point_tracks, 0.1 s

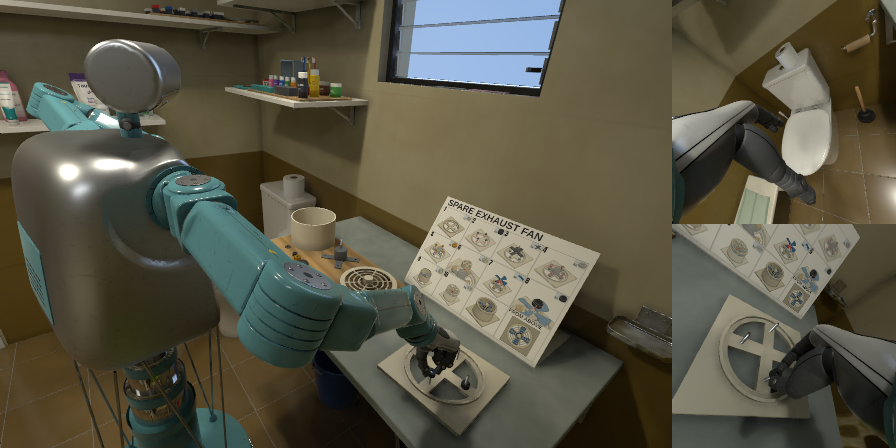R 203 307 720, -4 91 42, 96 -8 26, 4, tips 17 34 124, 16 60 125, 7 45 63. L -559 -111 1296, -4 91 42, -28 40 -87, 96, tips 15 12 123, 21 -106 124, 4 -106 125. Base. Camera 627, 4 -91 -42
0: (441.5, 324.5, 0.670)
1: (426.8, 370.4, 0.717)
2: (436.8, 368.2, 0.723)
3: (0.017, 0.034, 0.124)
4: (0.016, 0.060, 0.125)
5: (0.007, 0.045, 0.063)
10: (182.2, 162.5, 1.246)
11: (176.4, 198.8, 1.246)
12: (196.7, 188.9, 1.347)
13: (0.015, 0.012, 0.123)
14: (0.021, -0.106, 0.124)
15: (0.004, -0.106, 0.125)
base: (0.000, 0.000, 0.000)

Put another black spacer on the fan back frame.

0: (440.2, 330.3, 0.676)
1: (426.5, 375.2, 0.724)
2: (434.9, 373.4, 0.729)
3: (0.018, 0.052, 0.117)
4: (0.019, 0.041, 0.118)
5: (0.007, 0.045, 0.064)
10: (182.2, 162.5, 1.246)
11: (176.5, 198.8, 1.246)
12: (196.7, 188.9, 1.347)
